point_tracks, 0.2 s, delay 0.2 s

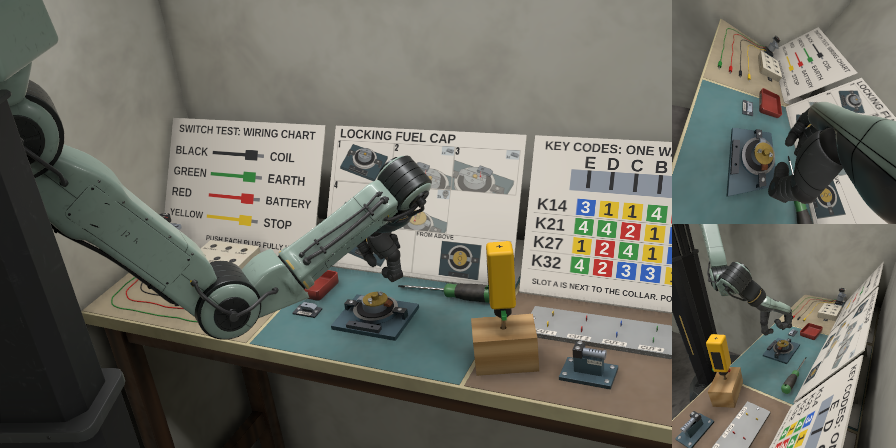R 85 88 1620, 22 83 51, -47 -37 80, 18, tips 22 31 128, 22 84 131, 8 53 90, -13 48 80. Camera 949, -16 -87 -46
0: (368.1, 216.2, 1.558)
1: (386.5, 274.8, 1.604)
2: (375.9, 266.3, 1.635)
3: (0.022, 0.031, 0.128)
4: (0.022, 0.084, 0.131)
5: (0.008, 0.053, 0.090)
6: (-0.013, 0.048, 0.080)

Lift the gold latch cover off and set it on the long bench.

0: (366.6, 231.7, 1.602)
1: (378.0, 289.0, 1.651)
2: (367.8, 281.4, 1.676)
3: (0.023, 0.033, 0.129)
4: (0.024, 0.078, 0.130)
6: (-0.014, 0.048, 0.080)
